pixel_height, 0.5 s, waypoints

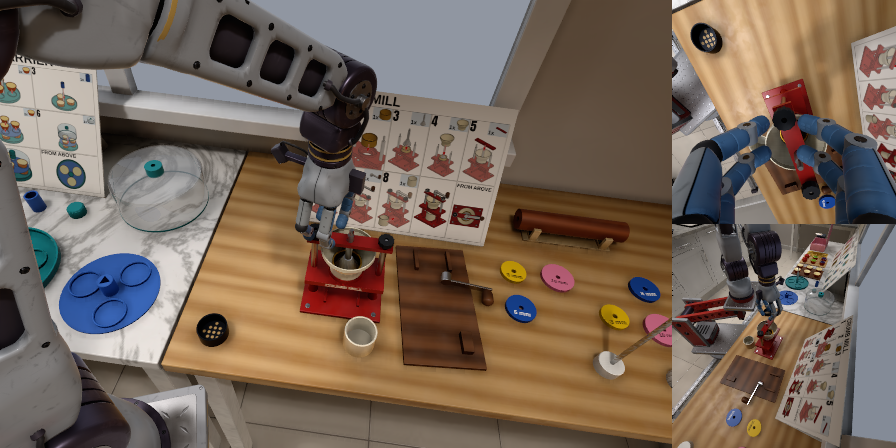R 16 503 435, 1 100 0, 41 0 91, 28, tips 18 -22 147, 18 22 146, -18 21 146, -18 -22 147. Base. Camera 708, 5 75 66, 100 -7 0

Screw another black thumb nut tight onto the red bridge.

R323217205500368500501t500499500i500500500m500500500r500500500 B500500500
